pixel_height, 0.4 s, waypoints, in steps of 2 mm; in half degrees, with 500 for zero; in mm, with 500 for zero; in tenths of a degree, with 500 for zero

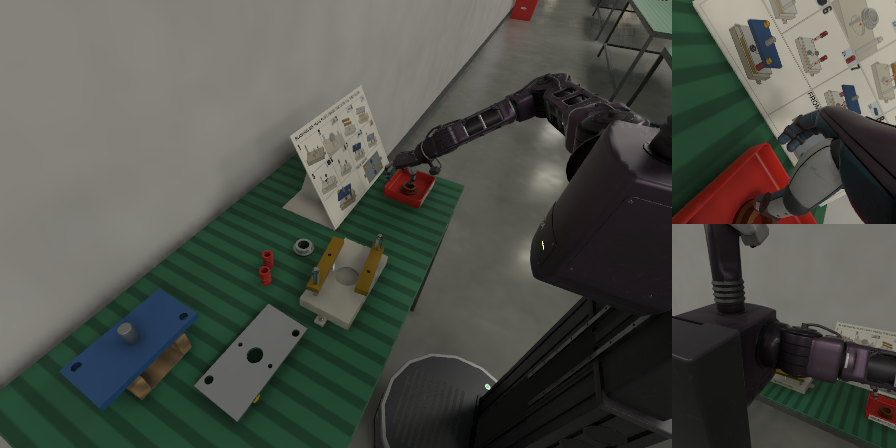R 239 616 861, 6 98 20, -95 0 30, 55, tips 12 6 104, 20 73 105, 6 73 105, -9 34 56, -18 32 50. Base. Camera 1493, 4 69 72, 100 -5 0

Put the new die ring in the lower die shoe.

R361195444500466500500t501500500i500500500m500500500r500500500l501500499 B500500500
